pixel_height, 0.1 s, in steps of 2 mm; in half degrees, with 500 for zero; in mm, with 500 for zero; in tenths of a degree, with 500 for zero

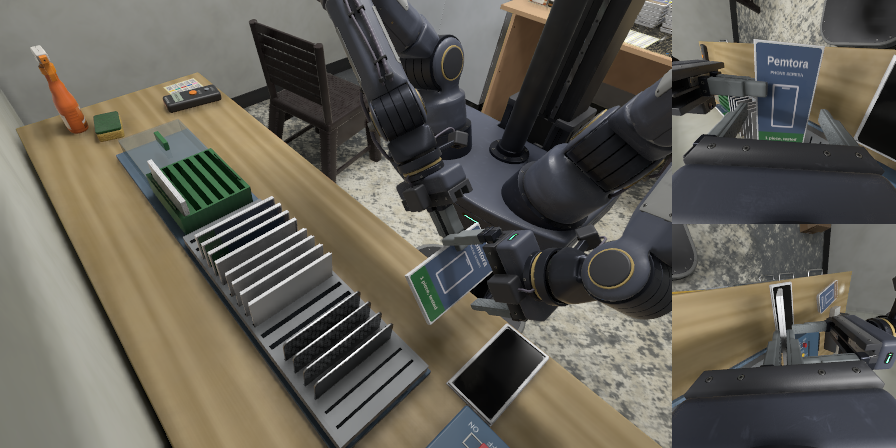R 201 482 415, 45 71 -54, 45 -71 -55, 6. L 208 489 361, -45 70 55, 45 71 -54, 103. Base. Camera 1449, 1 73 68, 100 -2 0

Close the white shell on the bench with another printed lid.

R455241484500500500494 L460271475501500500500 B500500500
